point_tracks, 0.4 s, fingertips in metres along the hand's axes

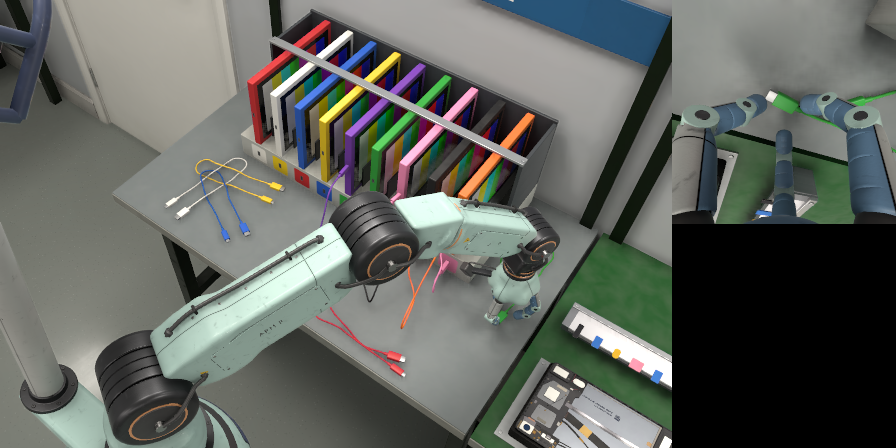R 335 173 1348, 2 61 79, 71 -56 42, 37, tips 0 -27 147, 23 13 147, -23 13 147. Base. Camera 1205, -1 -62 -79
0: (514.7, 276.5, 1.253)
1: (494.2, 318.5, 1.336)
2: (511.6, 300.8, 1.360)
3 thumb: (0.000, -0.027, 0.147)
4 index: (0.023, 0.013, 0.147)
5 middle: (-0.023, 0.013, 0.147)
base: (0.000, 0.000, 0.000)

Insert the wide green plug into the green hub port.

0: (511.8, 279.4, 1.261)
1: (491.8, 321.2, 1.343)
2: (508.9, 303.0, 1.368)
5 middle: (-0.024, 0.014, 0.147)
